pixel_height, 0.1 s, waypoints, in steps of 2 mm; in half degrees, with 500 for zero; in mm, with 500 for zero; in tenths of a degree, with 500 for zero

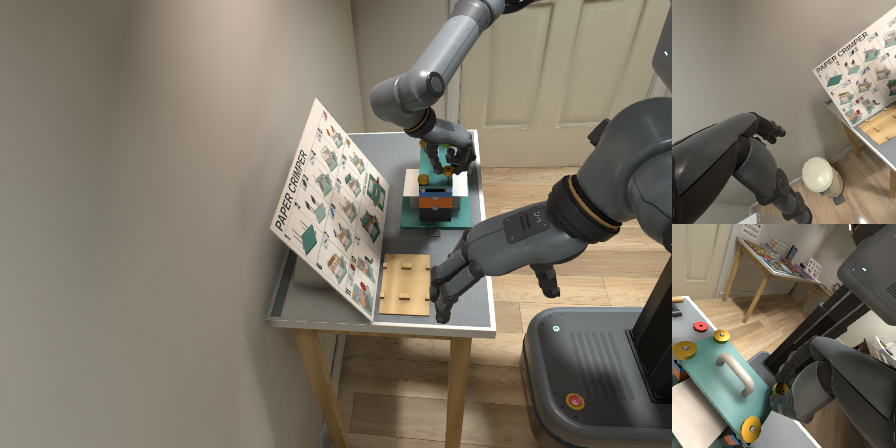R 151 645 808, 2 100 1, 99 -3 10, 17, tips 17 28 123, 25 60 125, 6 62 125, -14 43 56. L 120 451 336, 0 100 0, 100 0 -9, 96, tips 17 13 122, 29 -106 123, 6 -107 125, -18 -107 121. Base. Camera 1609, -9 69 72, 99 14 0

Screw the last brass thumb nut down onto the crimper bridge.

R448168479500501501485t501513497i499492498m500496498r500499500 L494288579500501500500 B500500500
